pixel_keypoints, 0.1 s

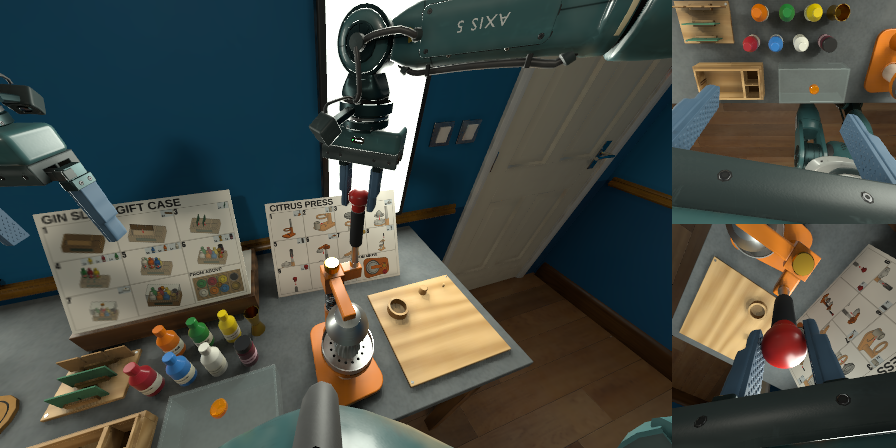R 39 -40 382, -1 80 61, -90 -26 34, 35. L -338 9 276, 0 79 61, 100 -4 5, 110. Base. Camera 617, 0 -80 -60

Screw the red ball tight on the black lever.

R526352500526467508518460493 L136357500 B500500500
